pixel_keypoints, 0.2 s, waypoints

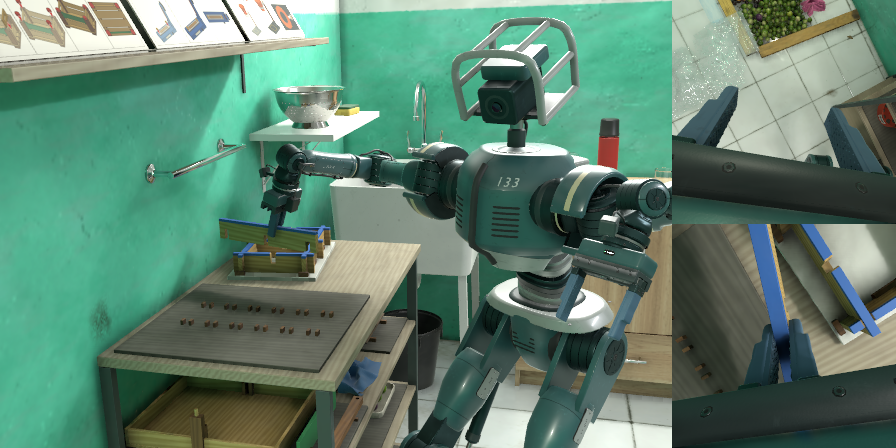R -162 18 1980, -24 87 42, 53 -25 81, 11. L 386 149 1148, -43 90 -9, -58 -20 79, 84. Base. Camera 681, -3 -97 -26

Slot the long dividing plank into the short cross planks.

R446445511436506517441504511 L781538500
